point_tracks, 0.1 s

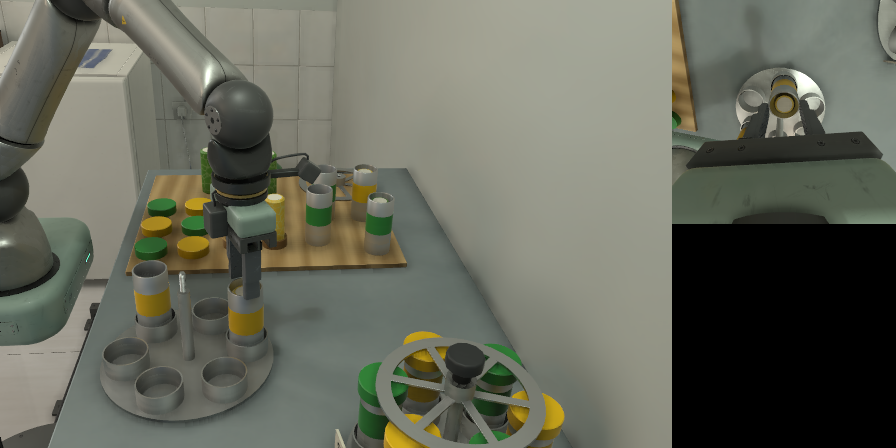R -121 72 795, -5 88 47, 47 44 -77, 44. Base. Camera 1414, 5 -88 -47
0: (240.6, 195.3, 0.739)
1: (234.6, 265.9, 0.819)
2: (251.7, 290.4, 0.771)
base: (0.000, 0.000, 0.000)

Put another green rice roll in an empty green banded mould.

0: (240.8, 192.0, 0.740)
1: (234.8, 262.9, 0.820)
2: (251.8, 287.2, 0.772)
